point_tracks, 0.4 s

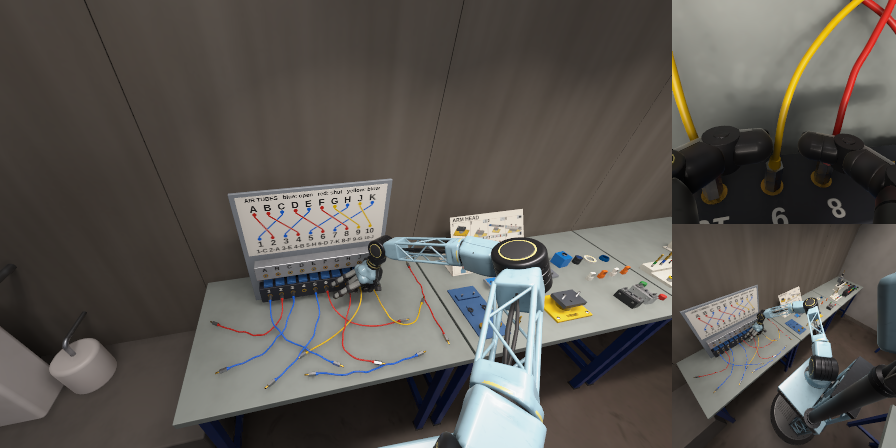R 106 302 1189, -26 76 59, -94 -5 -34, 19, tips 0 -21 156, 30 124 157, 0 21 160, -30 124 157. Base. Head -9 36. Camera 1005, 0 -81 -58
0: (367.4, 272.8, 1.118)
1: (362.4, 290.0, 1.196)
2: (354.6, 290.3, 1.182)
3: (0.000, -0.021, 0.156)
4: (0.030, 0.124, 0.157)
5: (0.000, 0.021, 0.160)
6: (-0.030, 0.124, 0.157)
base: (0.000, 0.000, 0.000)
head: (-0.151, 0.621)

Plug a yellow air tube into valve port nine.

0: (369.0, 272.2, 1.108)
1: (364.5, 289.6, 1.186)
2: (355.4, 289.7, 1.172)
3: (0.000, -0.028, 0.159)
5: (0.000, 0.020, 0.160)
6: (-0.030, 0.125, 0.157)
head: (-0.154, 0.622)
